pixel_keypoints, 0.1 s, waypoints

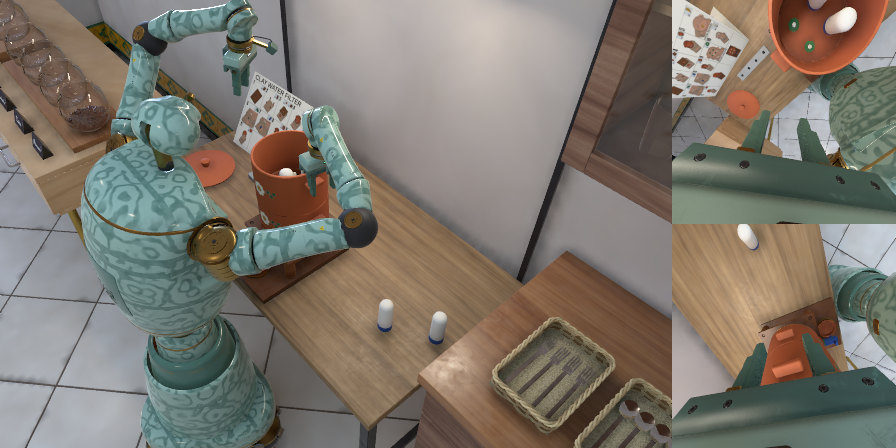R -35 -98 1514, 1 69 72, -86 38 -35, 50. L -263 -382 1570, -10 67 74, -32 68 -66, 39. Base. Camera 1429, -1 -70 -72

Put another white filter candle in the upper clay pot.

R507429491518472492497487491 L404236499400302500409286500 B500501500
